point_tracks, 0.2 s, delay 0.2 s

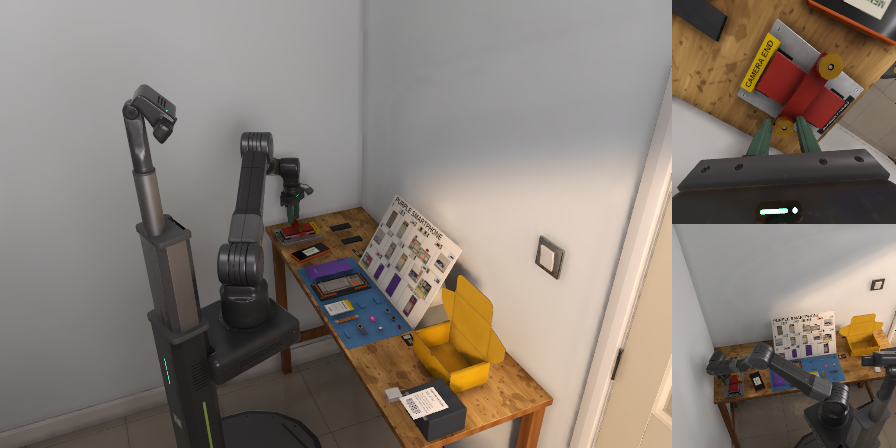R -173 -25 2366, 1 87 49, -48 43 -76, 34. Base. Camera 1195, -1 -87 -49
0: (291.1, 190.3, 2.308)
1: (296.1, 214.0, 2.387)
2: (289.0, 219.7, 2.345)
base: (0.000, 0.000, 0.000)

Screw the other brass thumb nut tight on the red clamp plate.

0: (291.0, 190.2, 2.308)
1: (291.2, 214.8, 2.381)
2: (293.9, 218.6, 2.352)
